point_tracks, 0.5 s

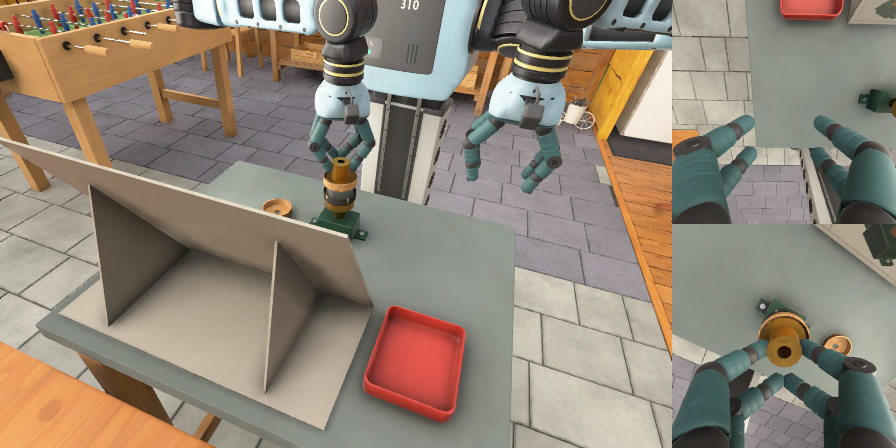R 6 -112 640, -3 77 63, -99 7 -14, 25, tips 18 -20 131, 19 21 131, -19 6 126, -19 -7 127. L 235 -74 532, -3 77 63, -93 -25 26, 57, tips 19 37 131, 19 -37 131, -19 -37 131, -19 36 131. Base. Camera 458, 3 -78 -63
0: (341.9, 87.4, 0.564)
1: (351.4, 157.2, 0.643)
2: (325.7, 158.3, 0.637)
3: (0.018, -0.020, 0.131)
4: (0.019, 0.021, 0.131)
5: (-0.019, 0.006, 0.126)
6: (-0.019, -0.007, 0.127)
10: (531.0, 85.8, 0.456)
11: (472.6, 165.0, 0.542)
12: (529.3, 176.7, 0.522)
13: (0.019, 0.037, 0.131)
14: (0.019, -0.037, 0.131)
15: (-0.019, -0.037, 0.131)
16: (-0.019, 0.036, 0.131)
base: (0.000, 0.000, 0.000)

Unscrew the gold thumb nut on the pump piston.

0: (331.1, 90.4, 0.550)
1: (330.6, 157.7, 0.637)
2: (328.8, 166.6, 0.614)
3: (0.018, -0.008, 0.127)
4: (0.019, 0.003, 0.124)
5: (-0.019, 0.002, 0.124)
6: (-0.019, -0.003, 0.125)
10: (530.9, 85.8, 0.456)
11: (472.5, 165.0, 0.542)
12: (529.2, 176.7, 0.521)
13: (0.019, 0.036, 0.131)
16: (-0.019, 0.037, 0.131)
